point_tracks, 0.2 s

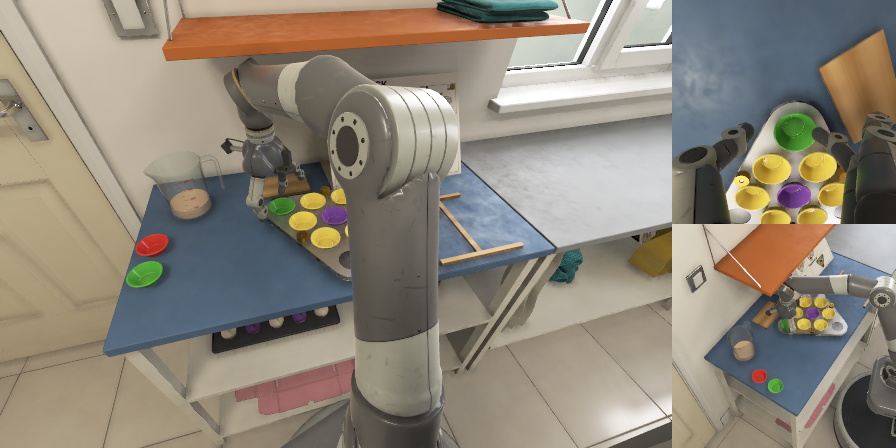R -162 -61 776, -1 71 70, 32 -66 68, 78, tips 0 -53 176, 30 112 168, 0 49 178, -30 113 166. Base. Head -31 42. Camera 1299, 0 -74 -67
0: (264.2, 158.4, 0.691)
1: (262.3, 211.3, 0.742)
2: (280.0, 187.6, 0.809)
3: (0.000, -0.053, 0.176)
4: (0.030, 0.112, 0.168)
5: (0.000, 0.049, 0.178)
6: (-0.030, 0.113, 0.166)
base: (0.000, 0.000, 0.000)
head: (-0.542, 0.737)

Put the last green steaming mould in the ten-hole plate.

0: (246.6, 164.6, 0.667)
1: (241.6, 216.8, 0.723)
2: (268.4, 194.7, 0.782)
3: (0.000, -0.052, 0.176)
4: (0.030, 0.121, 0.161)
5: (0.000, 0.050, 0.178)
6: (-0.030, 0.123, 0.159)
head: (-0.540, 0.737)
